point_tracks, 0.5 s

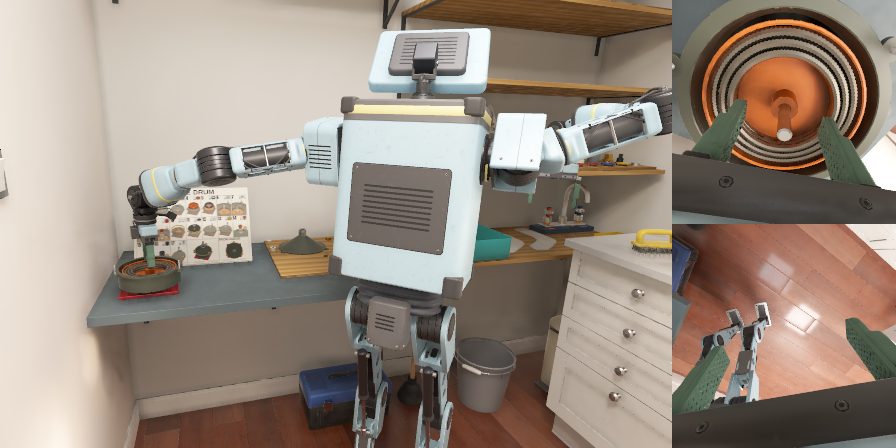R 669 -70 1298, -3 97 25, 90 13 -41, 110. L -597 114 1336, -2 97 25, 53 22 -82, 68. Base. Camera 1359, 3 -97 -25
0: (556.5, 161.6, 1.267)
1: (527.5, 198.2, 1.324)
2: (574.2, 202.7, 1.271)
10: (144.9, 222.2, 1.306)
11: (150.5, 262.7, 1.300)
12: (145.9, 254.7, 1.372)
base: (0.000, 0.000, 0.000)

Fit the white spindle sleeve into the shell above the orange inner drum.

0: (556.6, 161.5, 1.267)
1: (527.6, 198.1, 1.324)
2: (574.3, 202.7, 1.271)
10: (169.4, 198.3, 1.337)
11: (174.0, 236.6, 1.344)
12: (170.0, 232.3, 1.389)
